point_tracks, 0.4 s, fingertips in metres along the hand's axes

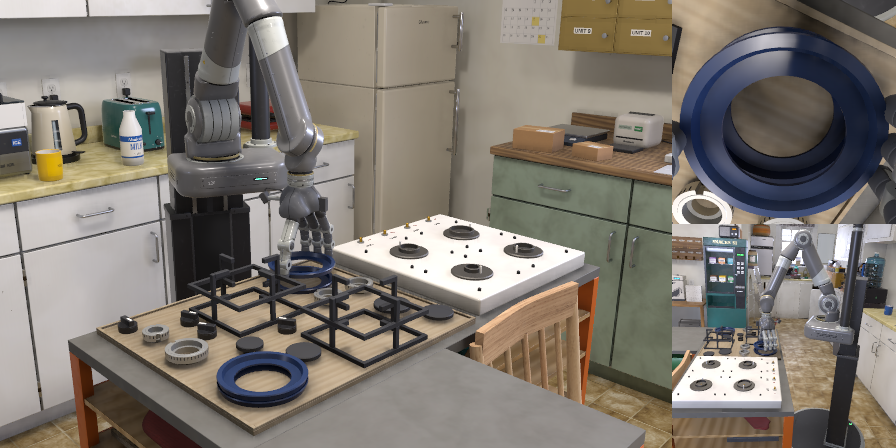R -79 79 1694, 0 96 29, 43 -26 87, 145, tips 0 -85 177, 30 78 179, 0 83 178, -30 80 178. Base. Camera 645, 0 -96 -30
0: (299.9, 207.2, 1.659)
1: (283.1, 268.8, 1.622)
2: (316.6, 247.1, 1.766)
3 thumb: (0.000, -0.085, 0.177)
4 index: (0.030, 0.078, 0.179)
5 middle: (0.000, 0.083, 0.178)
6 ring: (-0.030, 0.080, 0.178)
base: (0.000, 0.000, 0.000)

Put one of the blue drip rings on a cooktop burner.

0: (328.6, 188.5, 1.674)
1: (312.3, 247.8, 1.646)
2: (343.4, 230.0, 1.773)
3 thumb: (0.000, -0.062, 0.182)
4 index: (0.030, 0.067, 0.181)
5 middle: (0.000, 0.068, 0.181)
6 ring: (-0.030, 0.068, 0.181)
